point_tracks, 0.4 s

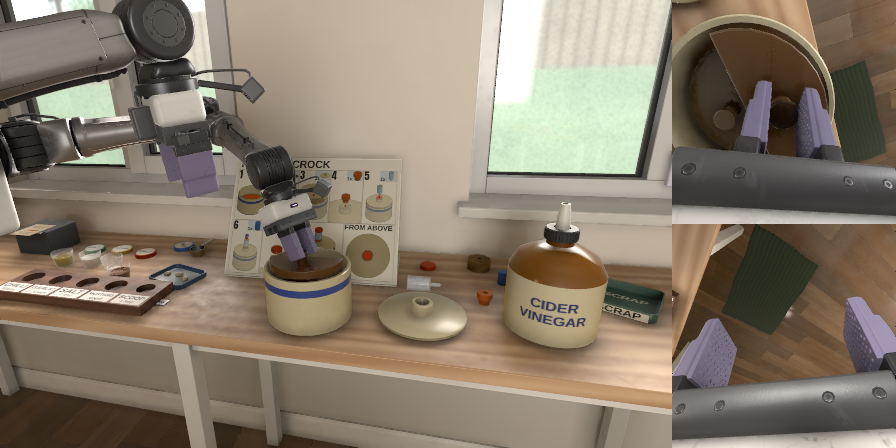R -187 -61 526, 11 92 38, 53 27 -81, 94. L -65 52 794, 37 93 1, -66 27 -70, 23. Base. Camera 466, -3 -94 -33
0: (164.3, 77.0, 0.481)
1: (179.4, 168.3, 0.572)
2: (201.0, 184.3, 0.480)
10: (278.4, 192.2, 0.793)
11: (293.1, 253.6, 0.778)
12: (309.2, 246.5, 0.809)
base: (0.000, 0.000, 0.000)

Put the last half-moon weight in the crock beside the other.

0: (164.4, 76.9, 0.481)
1: (179.5, 168.3, 0.572)
2: (201.2, 184.2, 0.480)
10: (280.0, 210.7, 0.806)
11: (298.9, 269.2, 0.799)
12: (306.3, 265.7, 0.813)
